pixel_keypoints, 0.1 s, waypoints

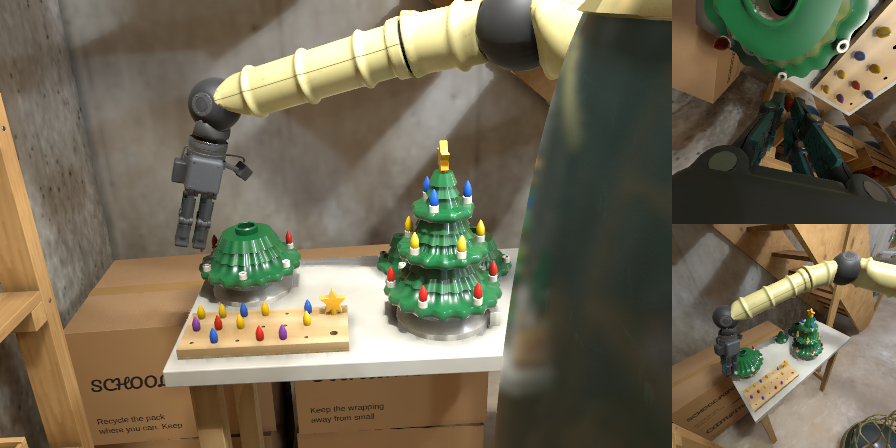R -251 20 998, -24 93 28, 25 34 -91, 11. Base. Camera 504, -6 -93 -36

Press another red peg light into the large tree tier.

R371428520358521513359527524 B500500500
